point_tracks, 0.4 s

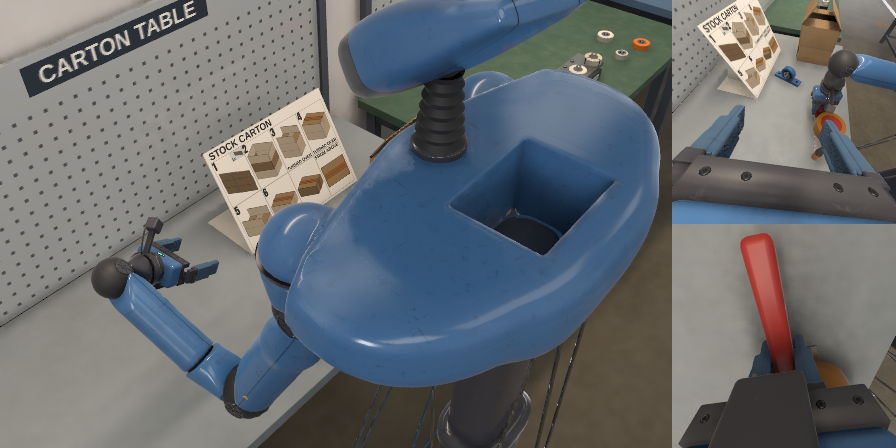R -27 193 1749, 2 73 68, 86 33 -39, 26. L -296 67 1463, 48 -14 87, 82 44 -38, 94. Base. Camera 1348, -2 -73 -68
0: (322.3, 267.4, 1.667)
1: (316.2, 297.2, 1.758)
2: (332.2, 304.2, 1.740)
10: (152.1, 266.1, 1.359)
11: (213.2, 267.7, 1.442)
12: (172.6, 242.8, 1.485)
base: (0.000, 0.000, 0.000)

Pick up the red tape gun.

0: (322.2, 263.7, 1.658)
1: (320.5, 295.8, 1.744)
2: (327.4, 298.8, 1.736)
10: (152.2, 266.0, 1.359)
11: (213.3, 267.6, 1.442)
12: (172.7, 242.8, 1.485)
